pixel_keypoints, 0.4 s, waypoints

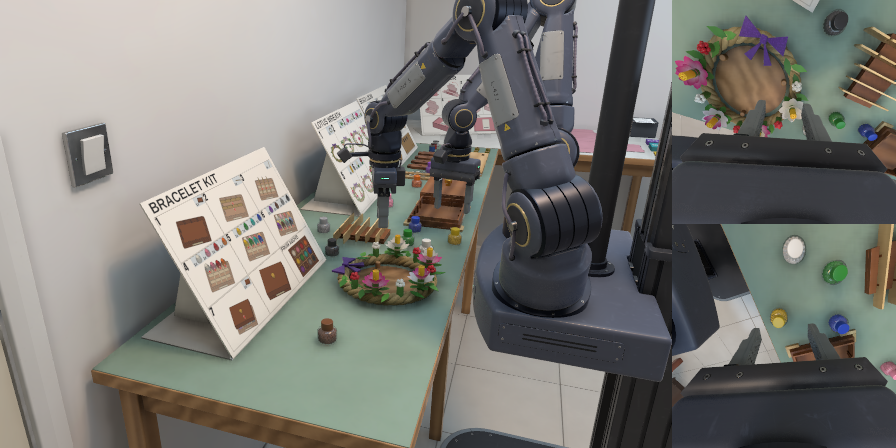R 289 -46 1338, 1 93 36, -85 -18 49, 64. L 103 -15 1194, 0 93 37, 3 -37 93, 50. Base. Camera 549, -1 -93 -36

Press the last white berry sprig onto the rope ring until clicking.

R618401500631476500598467500 L561379442556451458560474430 B500500500
